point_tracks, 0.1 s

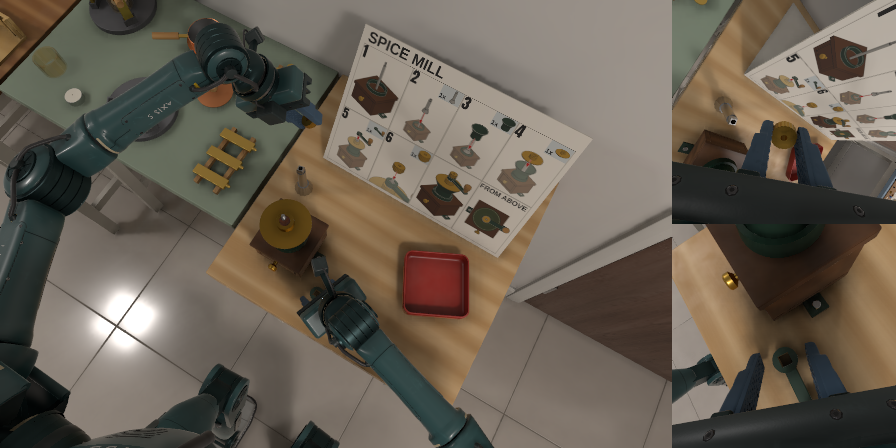R -36 133 906, -30 -9 95, 78 -60 19, 46. L -49 -180 806, 50 23 83, 86 -6 -50, 25. Base. Camera 927, 0 -32 -95
0: (335.1, 308.2, 0.792)
1: (302.8, 302.8, 0.900)
2: (329.5, 281.5, 0.912)
10: (262.4, 84.5, 0.706)
11: (317.6, 115.6, 0.795)
12: (296.0, 120.2, 0.817)
base: (0.000, 0.000, 0.000)

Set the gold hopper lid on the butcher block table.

0: (333.8, 304.6, 0.755)
1: (300.2, 298.7, 0.863)
2: (330.0, 276.7, 0.875)
10: (262.2, 84.4, 0.706)
11: (315.2, 116.0, 0.797)
12: (298.1, 119.7, 0.814)
